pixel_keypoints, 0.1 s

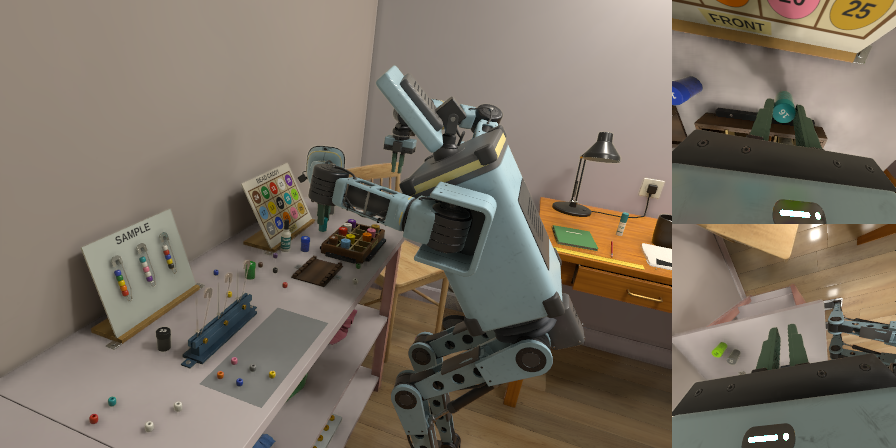R 230 -207 1862, -9 92 39, 92 22 -33, 13. L -43 -17 1669, -9 92 38, 44 -31 84, 28. Base. Camera 677, 8 -92 -38

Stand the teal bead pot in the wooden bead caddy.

R563371500 L492429493493478489485481497 B500500500
